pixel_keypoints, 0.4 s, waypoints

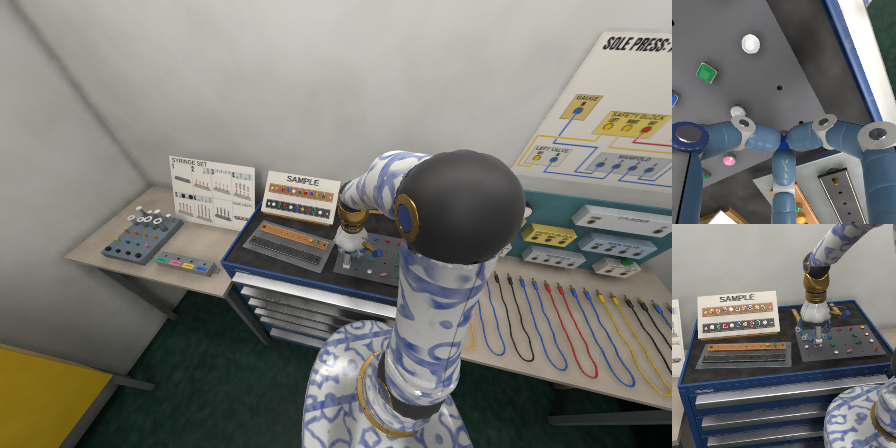R 42 106 697, 0 67 74, -96 20 -18, 8, tips 0 -12 132, 11 6 133, -11 6 133. Base. Camera 1605, 0 -67 -74

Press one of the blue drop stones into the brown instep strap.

R470476584477514572471516576t500503498i495497497m505497497 B500500500
